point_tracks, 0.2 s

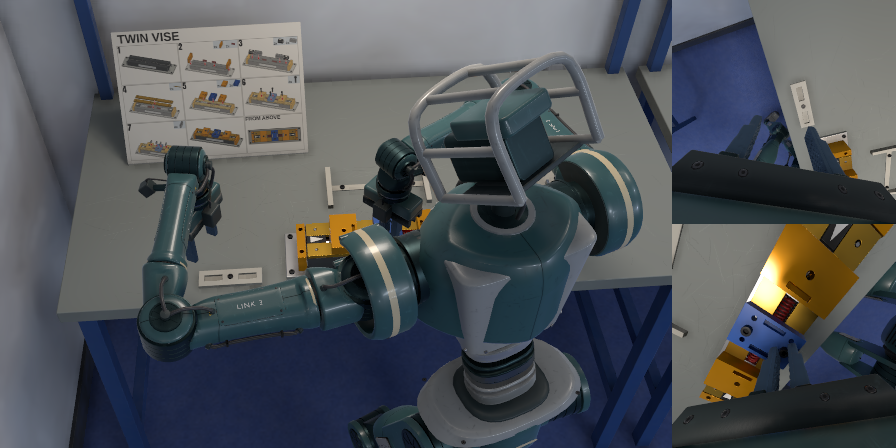R 109 19 1735, -1 67 74, 78 47 -42, 13. L -252 35 1610, 1 65 76, 42 -69 59, 61. Base. Camera 1409, -1 -66 -75
0: (392.4, 191.2, 1.646)
1: (382.5, 228.6, 1.742)
2: (395.6, 236.3, 1.728)
10: (192.4, 198.3, 1.519)
11: (211.9, 226.5, 1.634)
12: (189.7, 256.7, 1.586)
base: (0.000, 0.000, 0.000)

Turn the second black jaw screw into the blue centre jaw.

0: (392.5, 191.2, 1.646)
1: (380.7, 227.4, 1.744)
2: (397.6, 237.5, 1.726)
